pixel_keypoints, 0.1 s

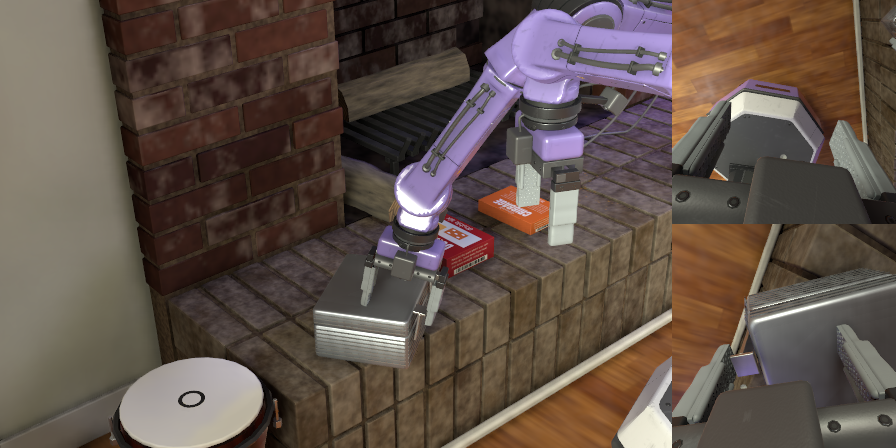R 98 127 1525, -14 84 52, -94 -28 20, 94. L 253 -12 1188, 5 88 47, -19 -45 87, 94. Camera 933, -5 -88 -47

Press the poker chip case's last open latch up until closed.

R572536506597644505528618506 L710348500
